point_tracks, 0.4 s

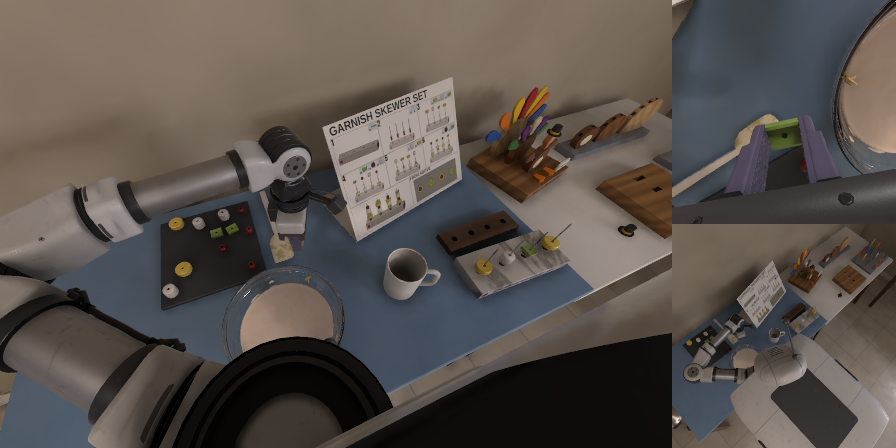R -81 32 592, -1 61 79, 0 79 -61, 27. Base. Head -22 52. Camera 607, 0 -62 -79
0: (291.3, 199.9, 0.497)
1: (298.4, 229.0, 0.606)
2: (296.5, 247.1, 0.577)
base: (0.000, 0.000, 0.000)
head: (-0.385, 0.908)

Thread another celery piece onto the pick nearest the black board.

0: (359.9, 203.3, 0.472)
1: (353.6, 233.6, 0.580)
2: (357.4, 251.5, 0.553)
